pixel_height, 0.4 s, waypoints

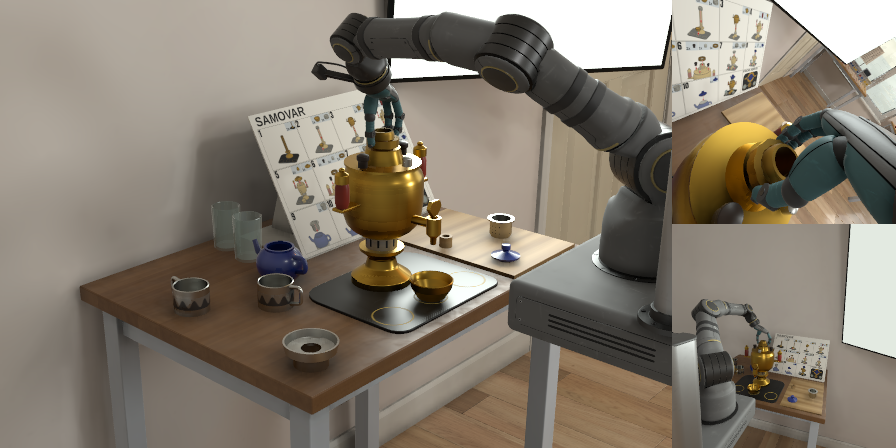R 78 452 1660, 0 100 0, 57 0 82, 50, tips 14 8 105, 21 70 105, 5 72 106. Base. Camera 730, 0 35 94, 100 1 0

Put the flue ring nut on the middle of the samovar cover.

R382136278500566500485t500517498i498490499m500490498 B500500500
